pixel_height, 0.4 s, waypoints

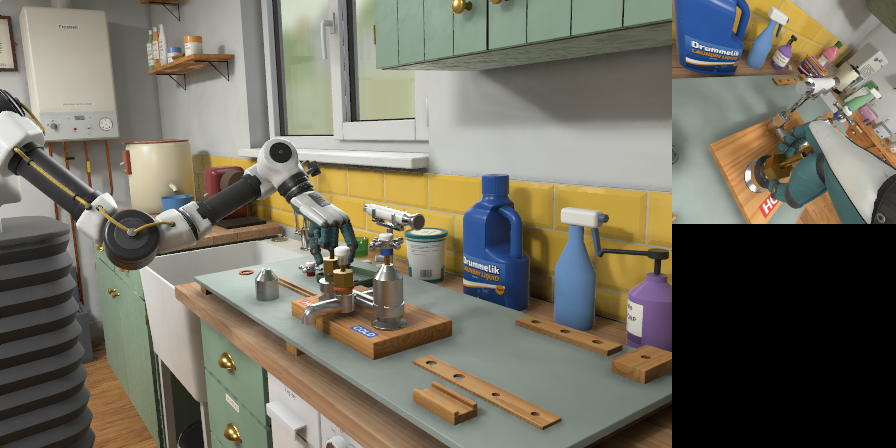R -19 266 1090, 1 100 1, 86 0 -51, 42, tips 15 18 124, 24 75 125, 6 75 125, -10 40 62, -21 39 57. Base. Camera 416, -1 18 98, 100 4 0

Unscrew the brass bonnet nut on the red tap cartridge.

R331259150498593501500t500500500i500499500r500500503l500500502 B500500500
